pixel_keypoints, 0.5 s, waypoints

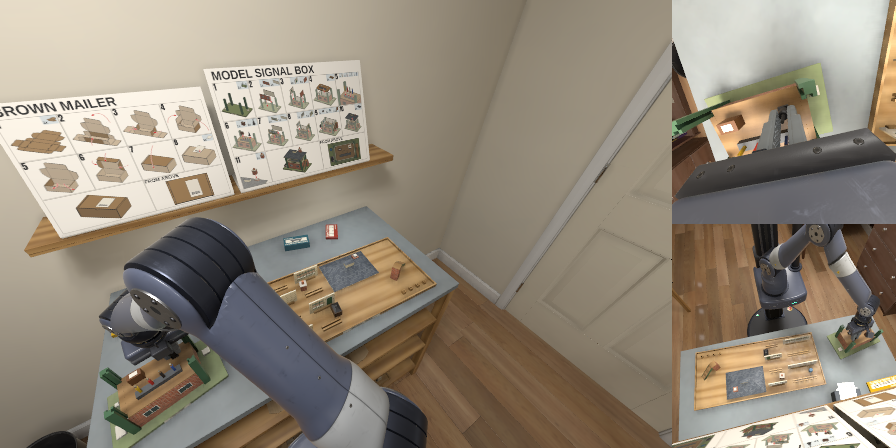R -417 323 634, -12 69 71, 76 -40 52, 13. Base. Camera 755, 0 -79 -62

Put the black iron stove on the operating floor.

R318663508332695510342685504 B500500500
